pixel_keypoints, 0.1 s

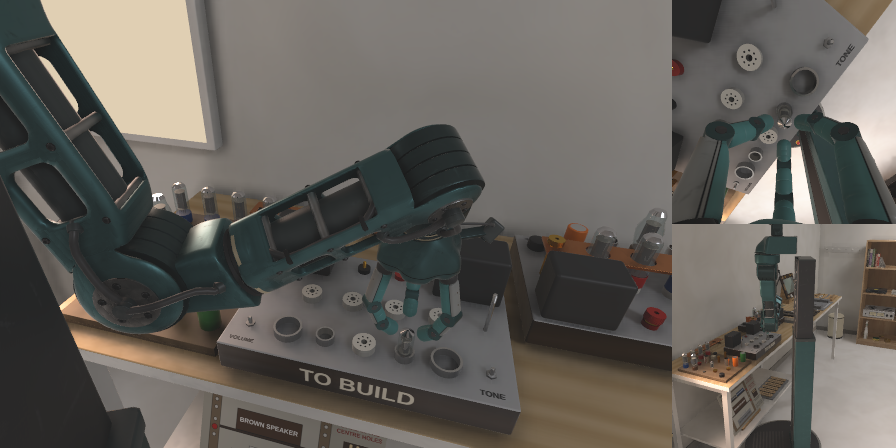R 92 121 509, -2 85 53, -23 51 -83, 29, tips 0 -23 153, 20 11 153, -19 11 152. Base. Camera 497, 2 -85 -52

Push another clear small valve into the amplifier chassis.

R568487492560589497557632489t500498500i502501500m498501500 B500500500
